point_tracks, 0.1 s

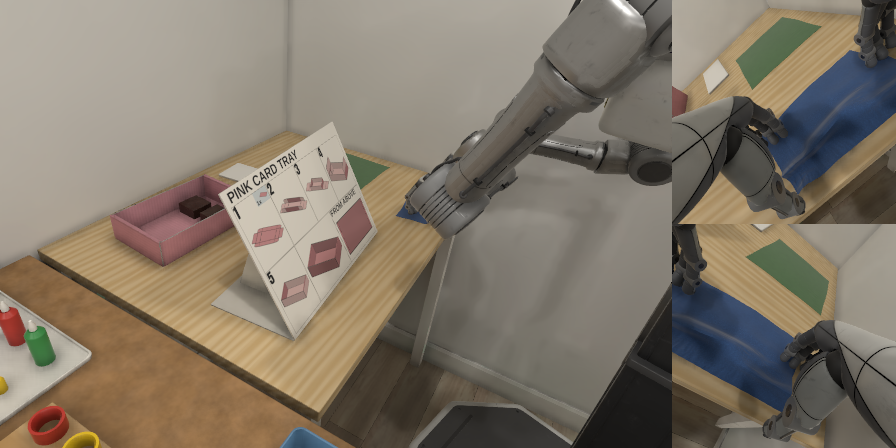R 362 -109 1334, 1 87 50, -84 -26 47, 78, tips 11 4 134, 25 98 136, 6 98 136, -12 99 131. L 258 -31 1197, 1 87 49, 78 30 -55, 79, tips 11 -3 134, 25 -98 135, 6 -97 135, -12 -99 131. Base. Camera 630, 7 -84 -54
0: (461.5, 148.3, 1.274)
1: (472.2, 190.2, 1.311)
2: (440.4, 182.8, 1.357)
3: (0.011, 0.004, 0.134)
4: (0.025, 0.098, 0.136)
5: (0.006, 0.098, 0.136)
6: (-0.012, 0.099, 0.131)
10: (435.6, 169.8, 1.138)
11: (448.0, 216.6, 1.170)
12: (414.9, 206.1, 1.224)
13: (0.011, -0.003, 0.134)
14: (0.025, -0.098, 0.135)
15: (0.006, -0.097, 0.135)
16: (-0.012, -0.099, 0.131)
base: (0.000, 0.000, 0.000)

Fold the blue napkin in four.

0: (462.8, 146.3, 1.272)
1: (471.7, 188.2, 1.311)
2: (441.9, 180.9, 1.353)
3: (0.012, 0.007, 0.134)
4: (0.025, 0.094, 0.136)
5: (0.006, 0.094, 0.136)
6: (-0.012, 0.094, 0.131)
10: (438.6, 168.2, 1.134)
11: (448.1, 215.0, 1.171)
12: (417.8, 204.5, 1.219)
13: (0.012, -0.007, 0.134)
14: (0.025, -0.093, 0.135)
15: (0.006, -0.094, 0.135)
16: (-0.012, -0.094, 0.131)
